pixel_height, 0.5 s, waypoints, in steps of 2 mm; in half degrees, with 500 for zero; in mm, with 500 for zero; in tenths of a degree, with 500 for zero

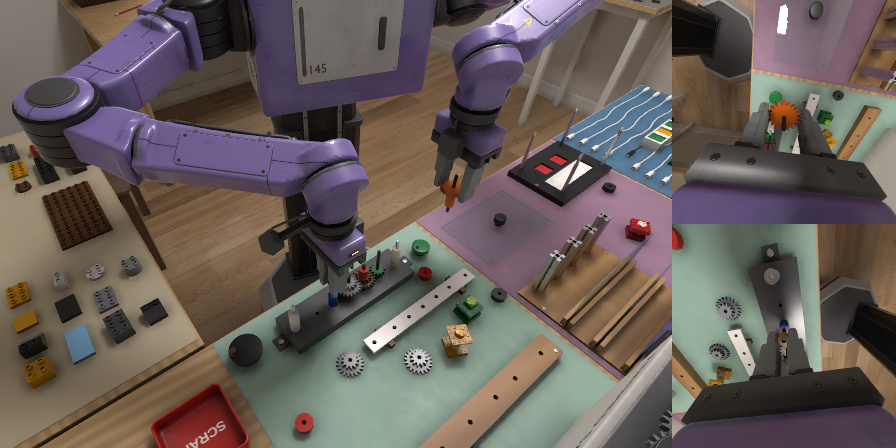R -6 520 394, 1 100 0, -60 1 80, 15. L 196 440 530, 0 100 0, 60 0 -80, 42. Base. Camera 1404, 0 71 71, 100 0 0

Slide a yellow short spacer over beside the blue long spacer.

R332287432500500500485 L453185482500500500490 B500500500
